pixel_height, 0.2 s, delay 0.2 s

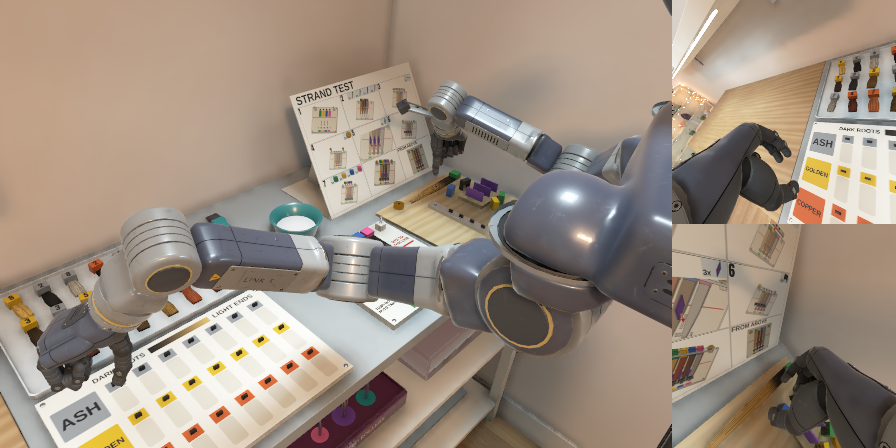R 279 608 1183, 0 100 -1, 38 1 93, 24, tips 15 20 124, 15 74 125, 7 44 74, -10 40 66, -22 39 59. L -274 521 428, 0 100 0, 100 0 -2, 34, tips 15 -23 124, 24 -71 125, 6 -71 125, -10 -40 66, -22 -39 60. Base. Camera 692, 2 56 83, 100 -3 0

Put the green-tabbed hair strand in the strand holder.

R452160065501535500501t500500500i500500500m500500499r500500500l501500499 L097375171500500500501t500500500i500500500m500500500r500500500l501500500 B500500500
